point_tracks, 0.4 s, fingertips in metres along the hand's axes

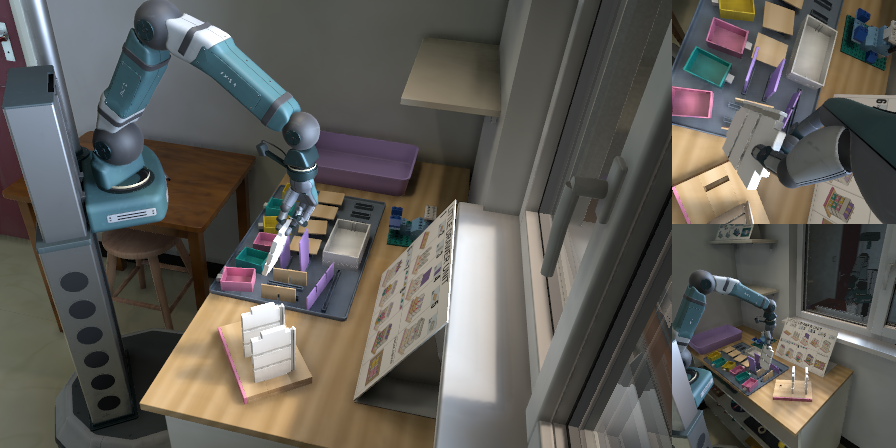R -105 16 1241, -38 92 5, 50 16 85, 0, tips 41 44 119, 21 51 123, 6 41 64. Base. Camera 948, 5 -82 -56
0: (308.4, 180.3, 1.235)
1: (285.2, 229.7, 1.233)
2: (290.3, 231.1, 1.250)
3 thumb: (0.041, 0.044, 0.119)
4 index: (0.021, 0.051, 0.123)
5 middle: (0.006, 0.041, 0.064)
base: (0.000, 0.000, 0.000)

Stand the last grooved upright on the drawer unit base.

0: (291.2, 230.9, 1.145)
1: (256.0, 273.8, 1.171)
2: (263.9, 276.7, 1.182)
3 thumb: (0.029, 0.049, 0.119)
4 index: (0.021, 0.048, 0.122)
5 middle: (0.006, 0.041, 0.065)
base: (0.000, 0.000, -0.001)
